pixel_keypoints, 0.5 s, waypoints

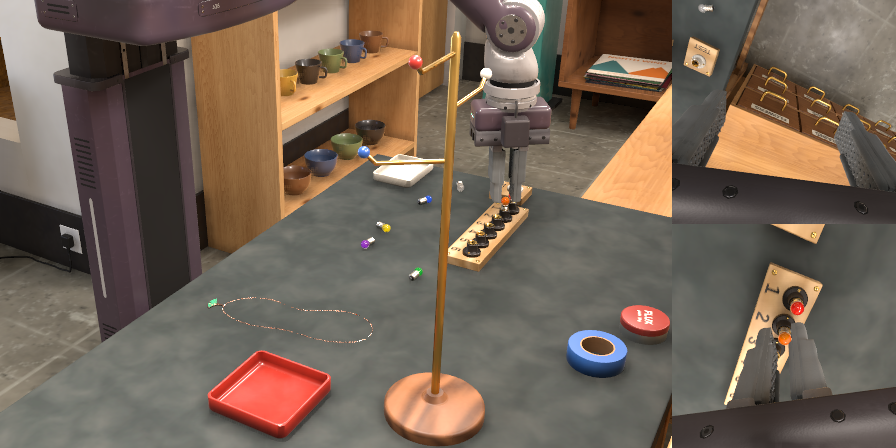R 227 -45 1128, 3 90 44, 100 -4 0, 15. L 274 -284 1272, 0 90 44, 26 -43 87, 94. Camera 526, -1 -89 -45

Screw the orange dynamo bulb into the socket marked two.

R672321499664456487669441512 L686117500
